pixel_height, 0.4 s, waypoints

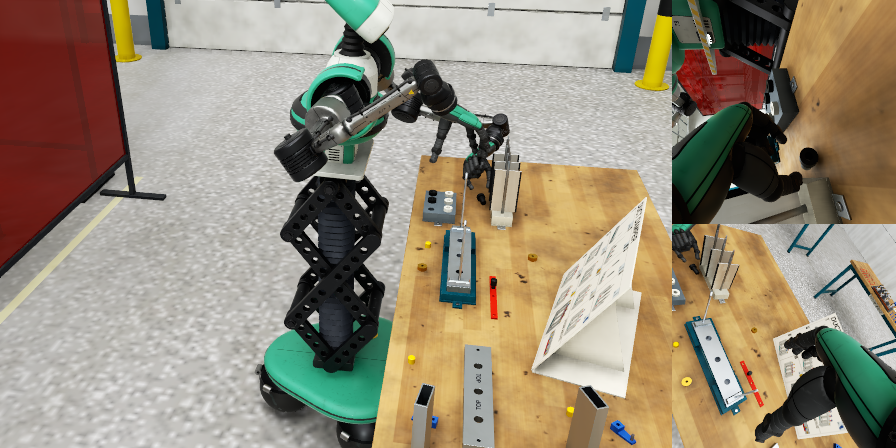R 273 630 1464, -2 100 0, 90 2 44, 96, tips 15 -12 123, 21 106 124, 4 106 125, -13 107 122, -28 104 102. L 456 963 1990, 12 69 -71, 98 1 17, 26, tips 15 -19 124, 15 -75 125, 6 -44 74, -10 -40 66, -21 -39 60. Base. Camera 1012, 0 49 87, 100 0 0

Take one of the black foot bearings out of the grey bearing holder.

R455153382t500500500i500500500m500500500r500500500l500500500 L479185047500501500492t500496500i501504500m500500500r500500500l500500500 B500500500
